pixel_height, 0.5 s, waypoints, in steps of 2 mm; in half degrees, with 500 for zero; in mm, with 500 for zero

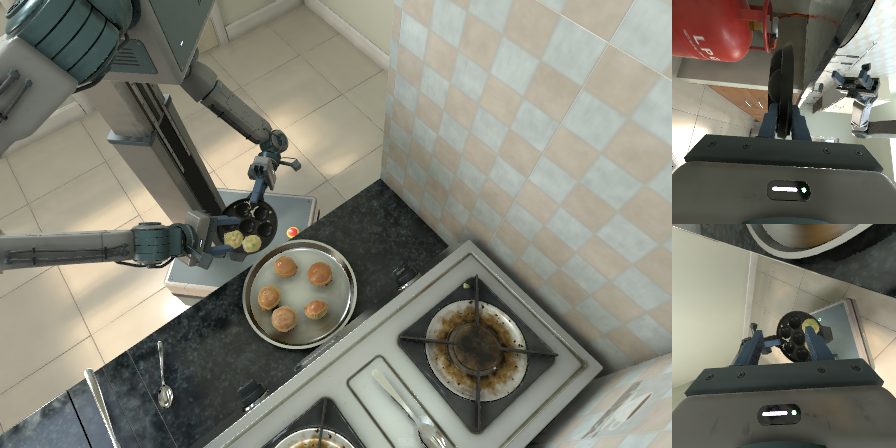R -284 884 466, 50 73 46, -32 65 -69, 60. L -277 1051 660, -19 3 -98, 0 -100 -3, 18. Camera 1728, -4 87 48, 100 4 0

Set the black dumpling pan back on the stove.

R210247380539496493500 L261200341494530502482
